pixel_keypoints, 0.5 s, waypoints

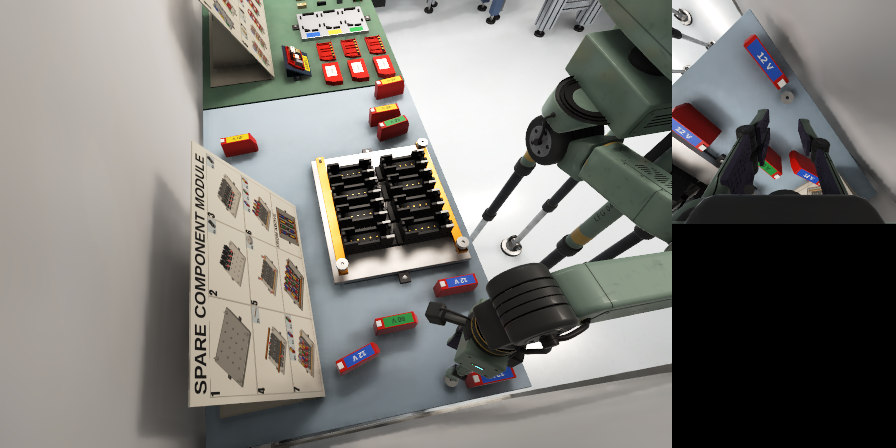R 201 221 590, -2 55 83, -46 74 -50, 37. Base. Camera 1596, -2 -49 -87

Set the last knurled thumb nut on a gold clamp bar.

R651688536627692530622742528 B500500500
